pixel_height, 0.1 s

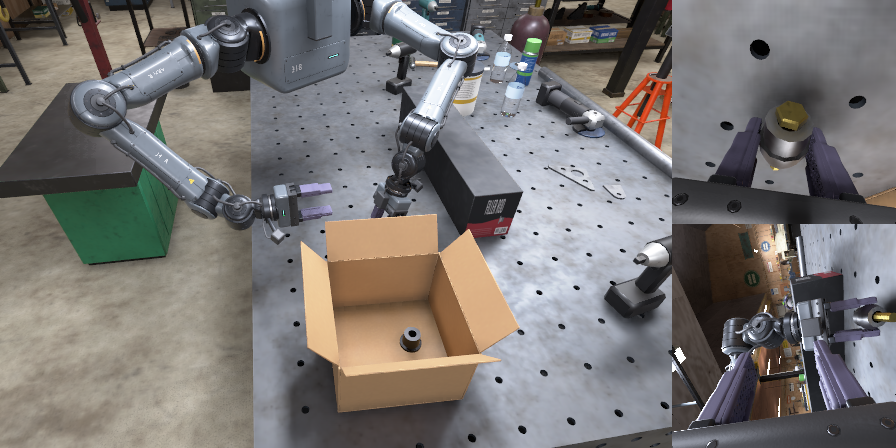R -21 627 788, 97 0 23, 0 100 0, 58. L 121 776 847, -30 94 -15, 45 0 -89, 44. Base. Camera 811, 0 67 74, 100 0 0

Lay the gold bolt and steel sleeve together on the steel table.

R326199184 L378230028496500507490 B500500500
